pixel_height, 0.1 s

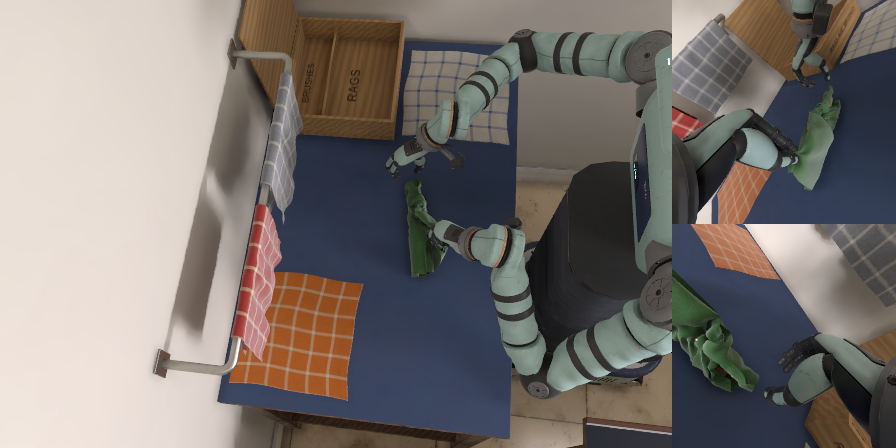R 47 1298 663, 1 100 0, -99 1 -13, 32, tips 13 17 105, 18 62 105, 4 62 105. L 112 1237 465, -10 99 7, 82 13 -56, 0, tips 13 -32 105, 19 -42 105, 2 -39 106. Base. Camera 1364, -8 92 38, 100 9 0

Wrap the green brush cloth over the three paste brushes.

R405170066500500500501t500500500i500500501m500500501 L441240127500500500501t501483494i498510496m502506497 B499501500
